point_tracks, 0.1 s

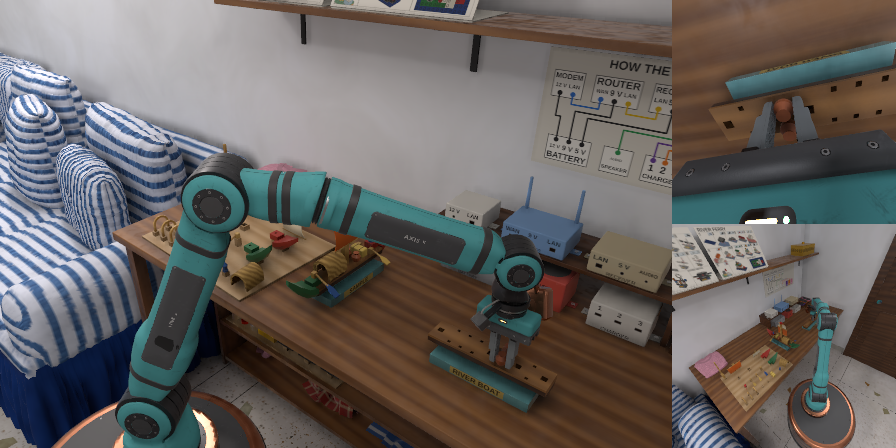R 333 269 1083, 3 89 46, -76 -28 59, 23. Base. Camera 1609, -1 -88 -48
0: (508.1, 308.3, 1.028)
1: (511.0, 361.6, 1.071)
2: (491.0, 352.6, 1.096)
base: (0.000, 0.000, 0.000)

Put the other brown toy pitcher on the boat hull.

0: (508.0, 309.0, 1.029)
1: (513.2, 363.4, 1.069)
2: (488.5, 352.2, 1.099)
